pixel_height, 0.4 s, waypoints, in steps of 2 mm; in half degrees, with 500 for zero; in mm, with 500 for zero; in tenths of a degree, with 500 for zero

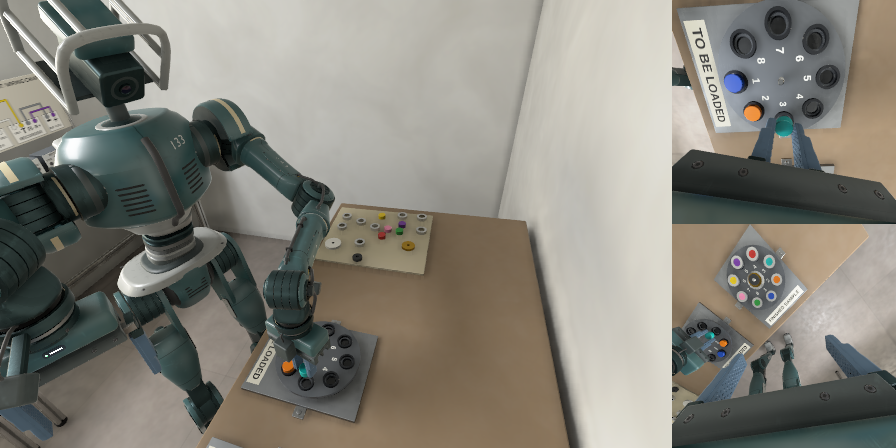R -318 377 229, 0 100 0, -78 0 -62, 110. L -114 601 399, 0 100 0, 82 1 -57, 24. Base. Camera 1542, -5 56 82, 100 9 0

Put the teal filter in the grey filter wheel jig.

R100391582 L303372464499500500494 B500500500
